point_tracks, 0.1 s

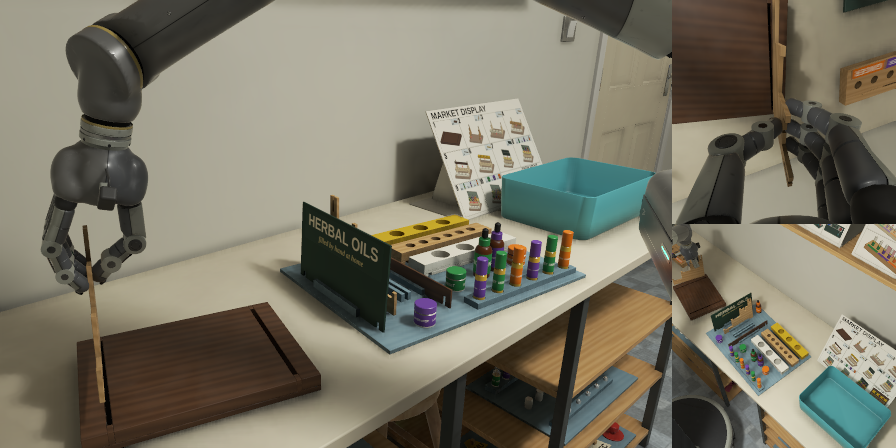R -331 58 736, -26 91 33, -89 -9 -44, 0, tips 0 -13 175, 30 9 177, 0 10 177, -30 11 178. Base. Camera 475, 0 -94 -34
0: (99.0, 183.0, 0.696)
1: (97.1, 266.5, 0.740)
2: (80.8, 265.7, 0.731)
3: (0.000, -0.013, 0.175)
4: (0.030, 0.009, 0.177)
5: (0.000, 0.010, 0.177)
6: (-0.030, 0.011, 0.178)
base: (0.000, 0.000, 0.000)

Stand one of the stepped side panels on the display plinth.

0: (99.4, 188.2, 0.699)
1: (97.4, 271.0, 0.744)
2: (81.3, 270.2, 0.735)
3: (0.000, 0.013, 0.161)
4: (0.030, -0.005, 0.171)
5: (0.000, -0.004, 0.172)
6: (-0.030, -0.001, 0.174)
